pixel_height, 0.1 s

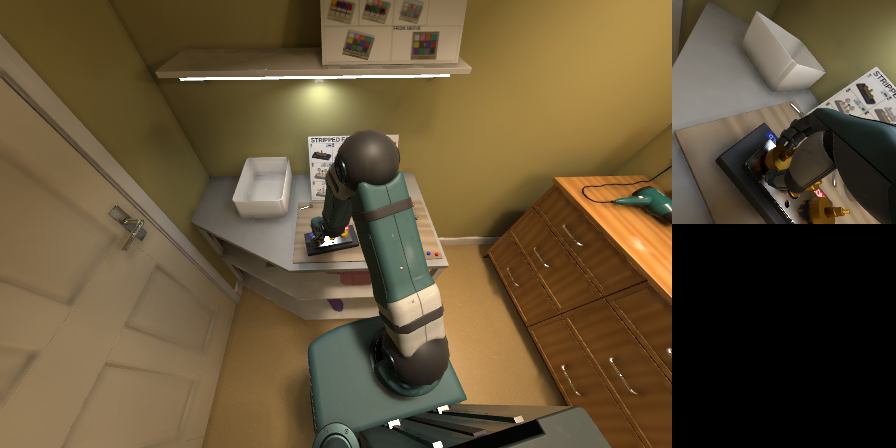R -68 750 527, 0 100 2, -41 -2 91, 36, tips 14 21 124, 24 72 125, 6 72 125. Base. Head -12 52. Camera 821, 0 78 62, 100 0 0

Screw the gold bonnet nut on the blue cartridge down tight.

R318236071521454471503t500498500i500501500m500501500 B500500500
